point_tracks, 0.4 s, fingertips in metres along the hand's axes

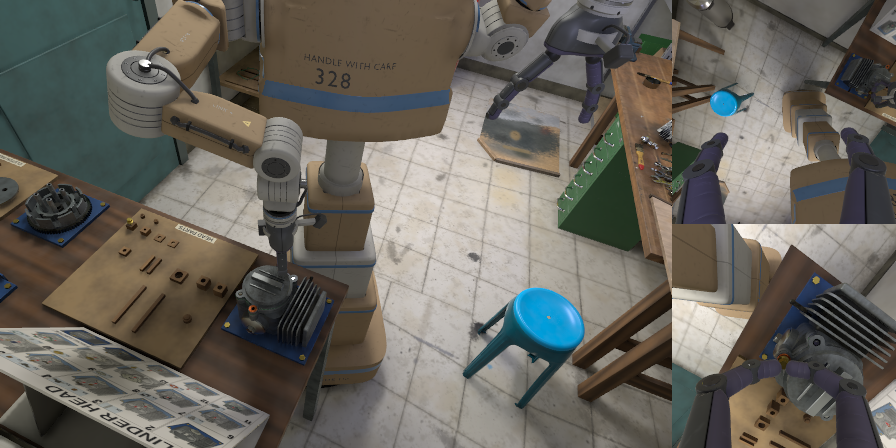R -115 79 844, -10 63 77, 16 77 -61, 4, tips 0 -11 131, 0 10 131. L 308 -166 604, -10 66 74, -99 0 -13, 126, tips 0 75 146, 0 -74 147. Base. Camera 790, 10 -66 -74
0: (279.3, 224.8, 0.752)
1: (279.4, 256.1, 0.852)
2: (280.3, 265.6, 0.837)
3 thumb: (0.000, -0.011, 0.131)
4 index: (0.000, 0.010, 0.131)
10: (585.9, 30.2, 0.515)
11: (494.8, 109.7, 0.594)
12: (584.8, 113.7, 0.614)
13 thumb: (0.000, 0.075, 0.146)
14 index: (0.000, -0.074, 0.147)
base: (0.000, 0.000, 0.000)

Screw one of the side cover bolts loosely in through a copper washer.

0: (278.3, 225.0, 0.753)
1: (279.9, 256.9, 0.852)
2: (279.6, 264.9, 0.839)
3 thumb: (0.000, 0.001, 0.122)
4 index: (0.000, -0.009, 0.120)
10: (585.7, 30.2, 0.515)
11: (494.7, 109.6, 0.595)
12: (584.8, 113.6, 0.614)
